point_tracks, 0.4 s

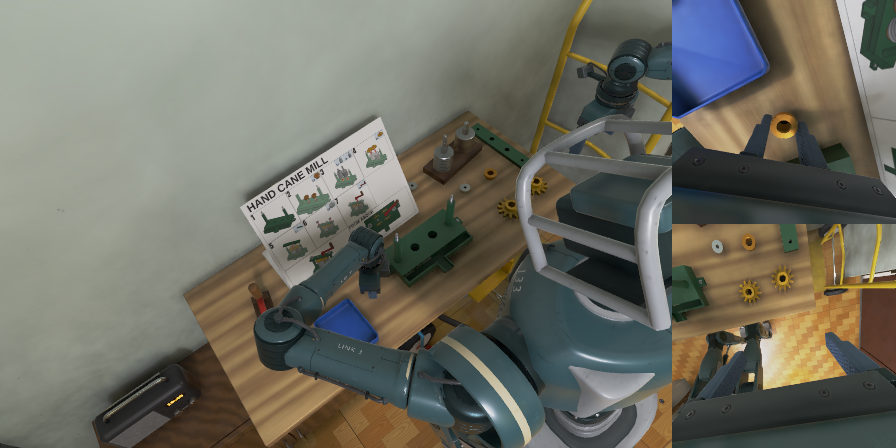R 568 -183 989, 14 56 82, 81 -54 23, 110. L 94 159 1130, 14 56 81, 6 -82 56, 35. Base. Camera 1053, -14 -56 -82
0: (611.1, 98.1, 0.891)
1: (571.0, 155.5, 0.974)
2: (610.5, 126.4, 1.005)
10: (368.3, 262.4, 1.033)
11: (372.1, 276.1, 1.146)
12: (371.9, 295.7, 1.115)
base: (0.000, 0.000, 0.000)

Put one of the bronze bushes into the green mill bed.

10: (370.4, 260.1, 1.020)
11: (373.9, 275.9, 1.131)
12: (374.1, 292.1, 1.105)
